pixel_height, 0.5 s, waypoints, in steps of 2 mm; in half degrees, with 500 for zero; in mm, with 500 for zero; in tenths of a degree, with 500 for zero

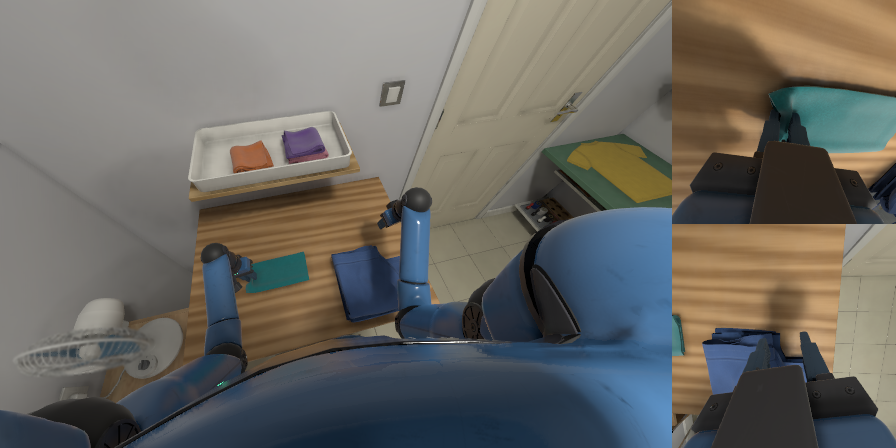R 188 687 457, -14 94 31, 91 0 42, 45. L -336 854 310, 18 98 4, 95 -18 25, 16. Base. Camera 1630, 0 84 55, 100 0 0

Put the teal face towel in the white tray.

R386221471 L250276387501500496490 B500500500
